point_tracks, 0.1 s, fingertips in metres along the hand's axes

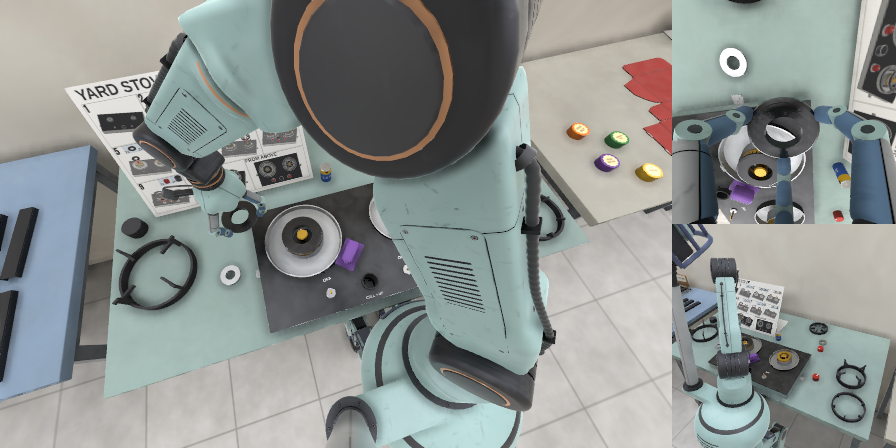R -227 -21 580, -1 41 91, 35 -85 39, 77, tips 0 -47 146, 40 23 147, -40 23 147. Base. Head -17 66. Camera 664, 0 -41 -91
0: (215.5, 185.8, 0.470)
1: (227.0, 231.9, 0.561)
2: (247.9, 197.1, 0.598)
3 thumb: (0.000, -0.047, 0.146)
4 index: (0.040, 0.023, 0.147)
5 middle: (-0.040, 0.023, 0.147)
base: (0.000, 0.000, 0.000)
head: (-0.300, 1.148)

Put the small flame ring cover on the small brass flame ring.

0: (242.8, 182.0, 0.471)
1: (251.8, 225.8, 0.565)
2: (268.3, 196.7, 0.596)
3 thumb: (0.000, -0.037, 0.145)
4 index: (0.025, 0.015, 0.144)
5 middle: (-0.025, 0.015, 0.144)
head: (-0.301, 1.146)
